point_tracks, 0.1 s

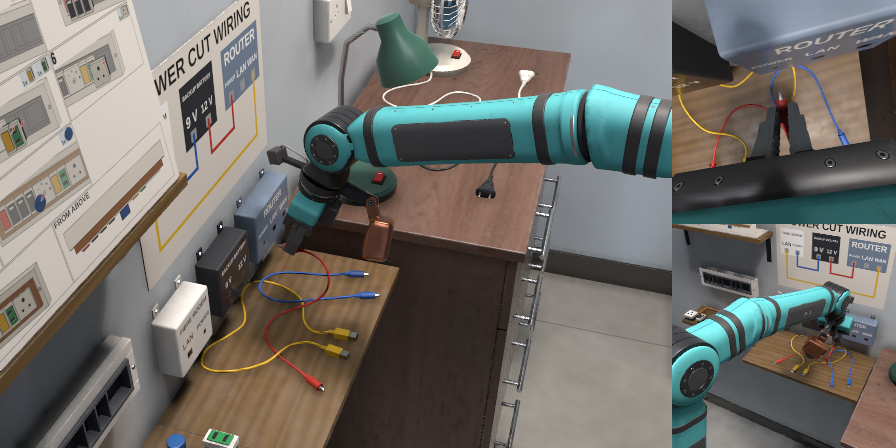R -70 32 1363, -33 71 62, 31 -54 78, 11. Base. Camera 921, 0 -82 -57
0: (315.8, 189.3, 1.288)
1: (289.3, 247.6, 1.350)
2: (295.8, 237.1, 1.375)
base: (0.000, 0.000, 0.000)

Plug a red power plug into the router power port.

0: (311.5, 188.7, 1.289)
1: (285.8, 246.2, 1.354)
2: (291.3, 237.4, 1.375)
